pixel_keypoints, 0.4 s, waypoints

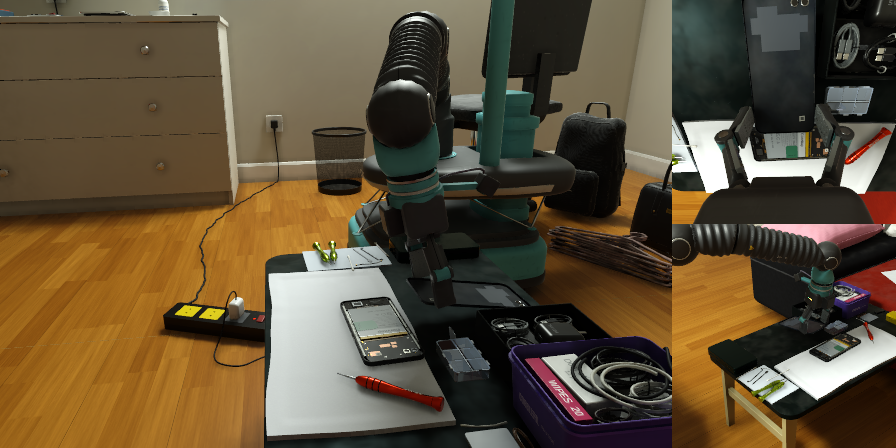R 130 82 660, 23 91 34, 17 31 -94, 77. Camera 350, -2 -95 -32

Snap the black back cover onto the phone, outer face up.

R639384492598500475630535481
